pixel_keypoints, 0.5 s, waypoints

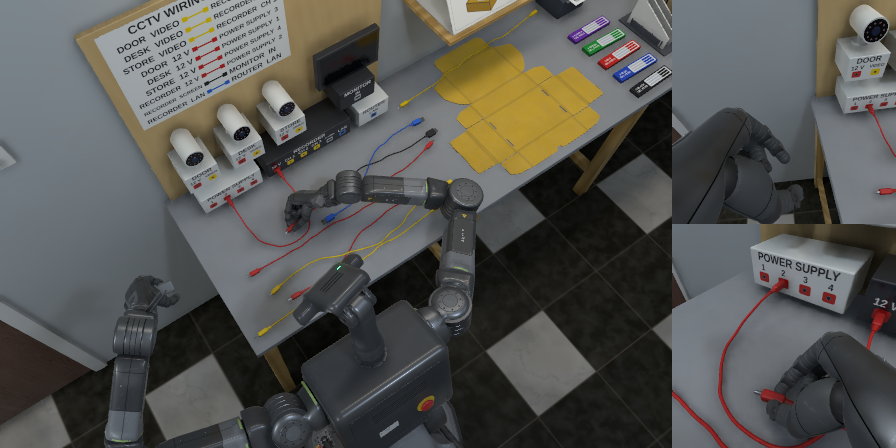R -123 2 1609, -35 78 53, -77 -55 30, 0, tips 17 35 124, 16 56 125, 6 44 68, -10 41 60, -21 40 55. L -373 150 1272, 35 8 93, 73 60 -32, 14, tips 15 -26 124, 15 -68 126, 6 -44 74, -10 -40 66, -22 -39 59. Base. Camera 2246, -3 -45 -89

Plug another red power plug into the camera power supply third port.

R470444475456497477451491478t499505499i501497499m500500496r500500497l500501497 L297601500337604501329592499t499499500i500500499m500500500r500500500l500500500 B500500500
